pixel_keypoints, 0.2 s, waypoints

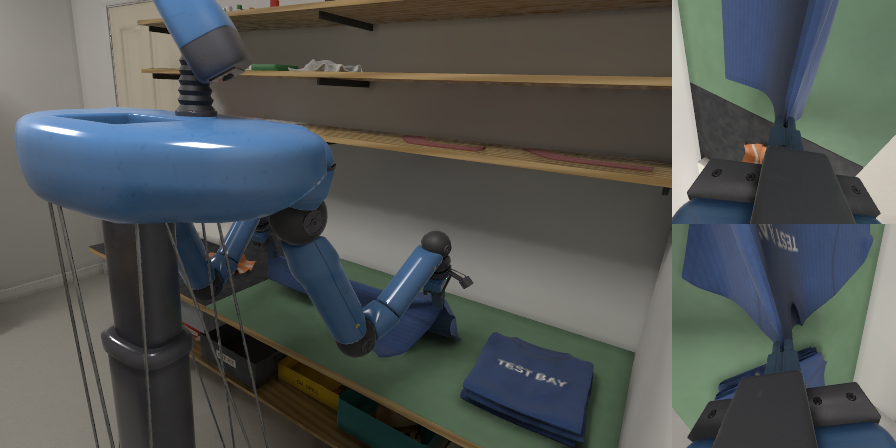R 299 231 1270, 17 79 59, 51 -58 63, 3. L -231 109 1586, 17 79 59, -52 58 -63, 4. Base. Camera 758, 4 -95 -30

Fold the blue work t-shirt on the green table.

R600562491601607498603601493 L426497493435535500437531495 B500500500
